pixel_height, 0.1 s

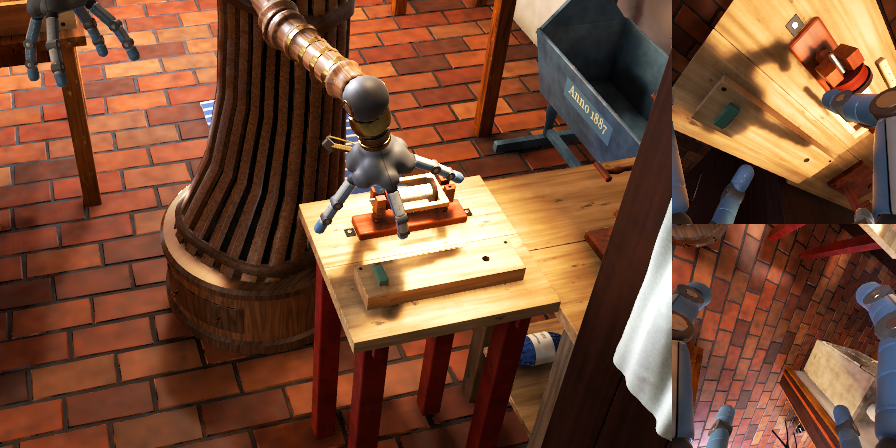R -473 983 1562, 26 92 -30, -13 -28 -95, 195, tips 0 -110 179, 109 0 179, 0 109 179, -109 0 179. L 152 1162 1349, 23 97 8, -28 -1 96, 117, tips 0 68 179, 146 0 158, 0 -68 178, -146 0 158. Camera 1312, 3 67 74, 100 -4 0

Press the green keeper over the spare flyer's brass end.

R081062329 L386220154495500513501t500500500i500500500m500500500r500500500
